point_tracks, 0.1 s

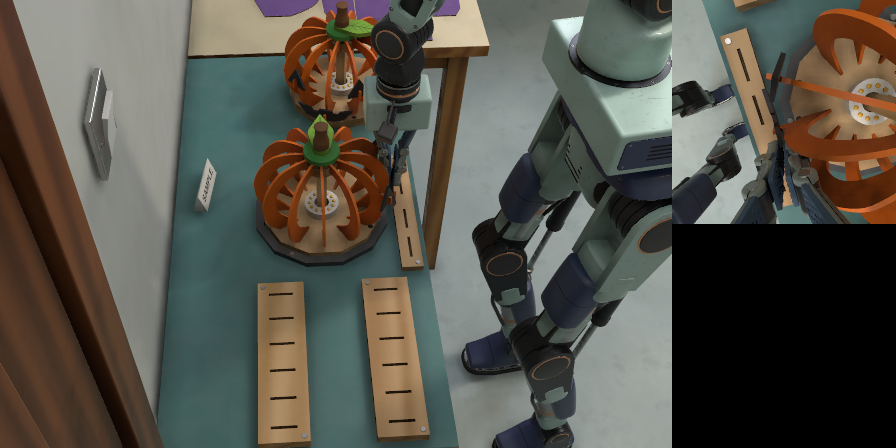R 89 -82 1345, 0 64 77, -100 3 -3, 3. Base. Camera 1848, 1 -65 -76
0: (394.4, 117.7, 1.253)
1: (397.3, 171.9, 1.346)
2: (383.0, 172.4, 1.345)
base: (0.000, 0.000, 0.000)

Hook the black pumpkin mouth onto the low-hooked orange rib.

0: (394.3, 119.5, 1.256)
1: (396.1, 173.6, 1.349)
2: (383.8, 173.9, 1.348)
